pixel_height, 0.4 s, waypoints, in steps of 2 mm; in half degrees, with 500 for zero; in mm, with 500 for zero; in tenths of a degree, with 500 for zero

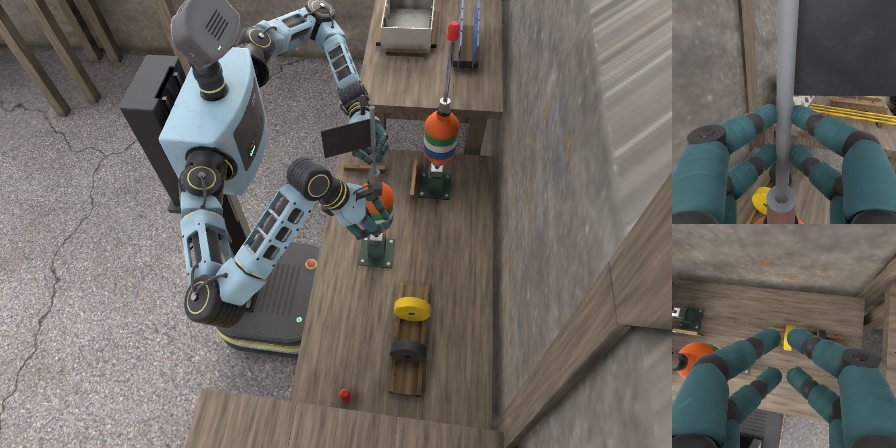R 13 956 635, 56 83 8, 0 9 -100, 4, tips 19 -10 131, 19 10 131, -19 10 131, -19 -10 131. L 13 1038 898, 20 -1 -98, -98 -2 -20, 5, tips 18 11 130, 19 -11 131, -19 -11 131, -19 10 130. Base. Camera 2125, -7 83 55, 100 8 0

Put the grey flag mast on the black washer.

R376221585t500500500i500500500m500500500r500500500 L372154541500500500495t500488494i500520489m500520490r500481490
